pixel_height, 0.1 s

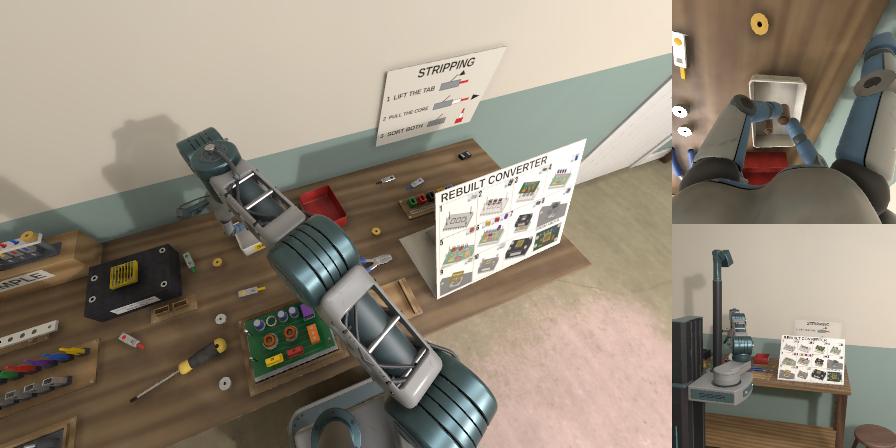R -249 596 385, -7 99 10, 18 -8 98, 13, tips 0 -16 156, 118 0 143, 0 16 156, -119 0 143. Base. Head 70 58. Camera 693, 0 85 53, 100 0 0

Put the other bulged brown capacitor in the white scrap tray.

R243222075500500500487t500508496i500500500m500486493r500500500 B500500500 E500500
